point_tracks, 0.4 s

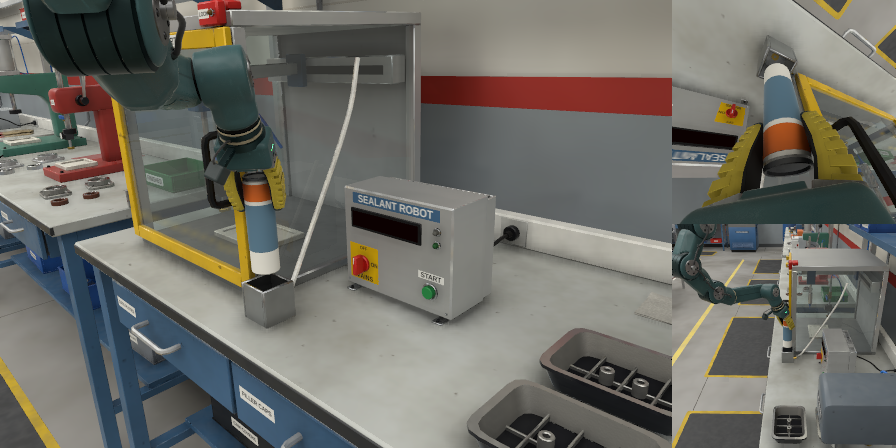R -124 -35 865, 10 70 71, -99 3 10, 44. Base. Camera 443, -5 -95 -32
0: (243.1, 142.6, 0.780)
1: (278.4, 201.2, 0.862)
2: (240.1, 202.5, 0.869)
base: (0.000, 0.000, 0.000)

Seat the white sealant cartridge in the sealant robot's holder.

0: (244.0, 151.9, 0.786)
1: (276.1, 209.2, 0.869)
2: (243.9, 210.2, 0.874)
